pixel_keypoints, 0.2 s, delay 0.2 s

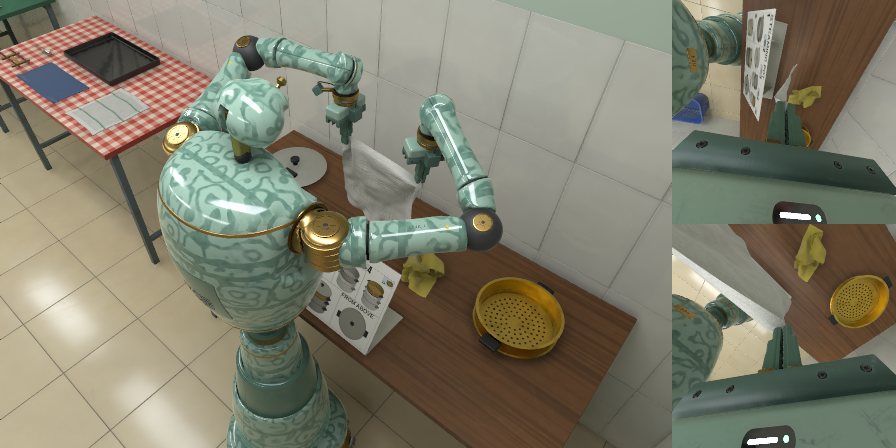R 215 -119 1328, -7 64 77, 97 -13 19, 2. L 29 -238 1447, 3 71 71, 67 -54 51, 2. Base. Camera 1462, -1 -69 -72

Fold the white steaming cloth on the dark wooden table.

R578390474565445476576443477 L495325474497380475494383478 B500500500
